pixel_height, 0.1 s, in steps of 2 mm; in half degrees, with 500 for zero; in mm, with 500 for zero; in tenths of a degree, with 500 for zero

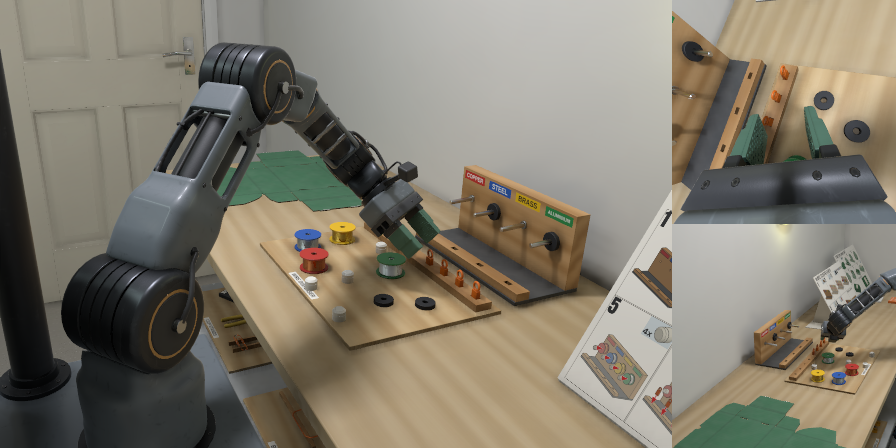R 154 417 988, 66 63 -39, -62 17 -77, 48. Base. Camera 1314, 1 37 93, 100 -2 0

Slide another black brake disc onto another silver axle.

R409247445499518508500 B500500500
